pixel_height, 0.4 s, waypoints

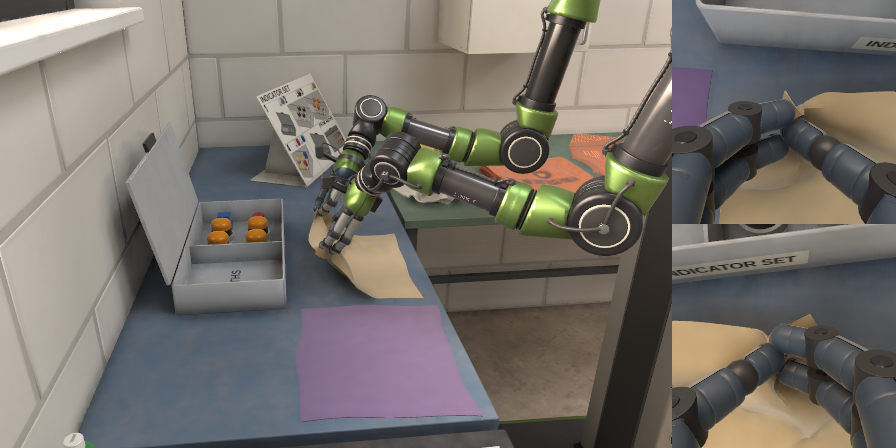R -35 494 1194, -51 86 -4, -7 0 100, 0, tips 0 -9 144, 12 2 145, -12 2 145. L -18 493 1008, -51 86 -4, -7 0 100, 0, tips 0 9 144, 12 -3 145, -12 -4 146. Base. Camera 594, 0 41 91, 100 1 0

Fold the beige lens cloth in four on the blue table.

R335212090500500510500t500522488i500484491m500482490 L344248091500500500500t500476486i500518491m500518490 B500500500
